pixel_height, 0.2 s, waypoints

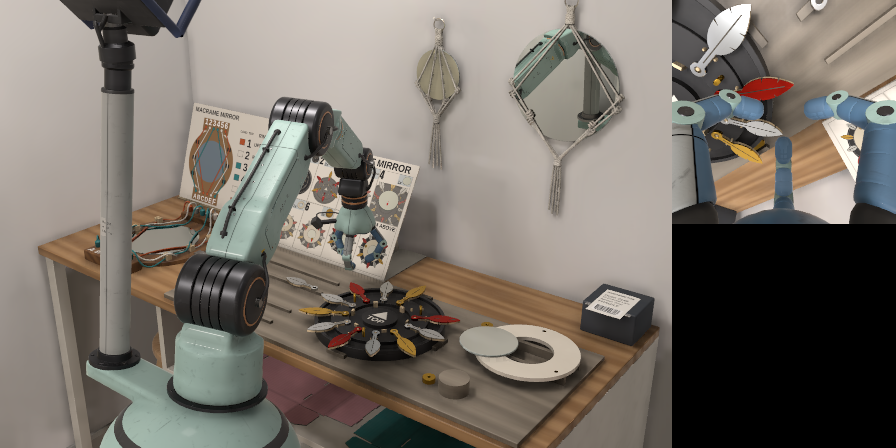R 33 853 1825, 2 100 3, 33 -3 94, 42, tips 0 -29 133, 25 14 133, -25 14 132. Base. Camera 950, -1 38 92, 100 2 0

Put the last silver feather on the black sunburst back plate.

R349261097500468499499t500500500i500500500m500500500
